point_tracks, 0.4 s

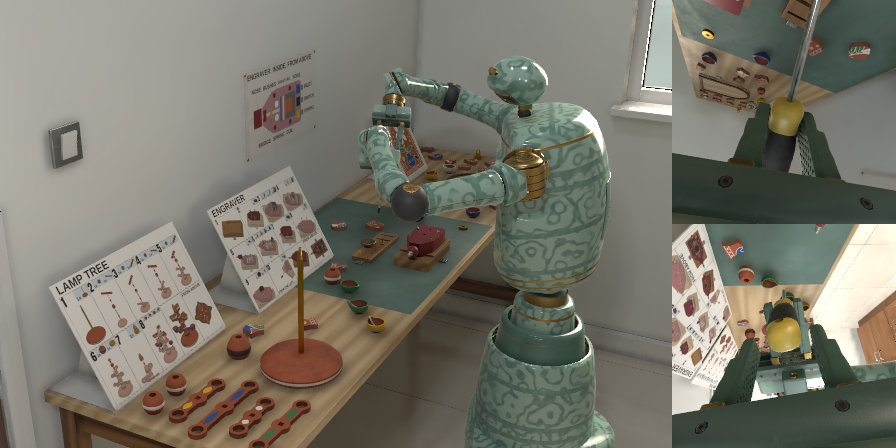R 151 -229 2549, -14 93 -33, 98 10 -15, 48. L 139 -146 2522, 17 35 92, -97 -8 21, 27. Base. Camera 1079, 1 -93 -38
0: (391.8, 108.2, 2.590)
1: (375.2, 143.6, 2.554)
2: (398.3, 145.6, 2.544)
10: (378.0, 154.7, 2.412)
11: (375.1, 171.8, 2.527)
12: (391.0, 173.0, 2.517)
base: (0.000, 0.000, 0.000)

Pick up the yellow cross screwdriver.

0: (389.8, 124.5, 2.572)
1: (373.0, 160.2, 2.536)
2: (396.3, 162.7, 2.528)
10: (377.9, 154.6, 2.411)
11: (379.5, 172.1, 2.524)
12: (386.4, 172.6, 2.520)
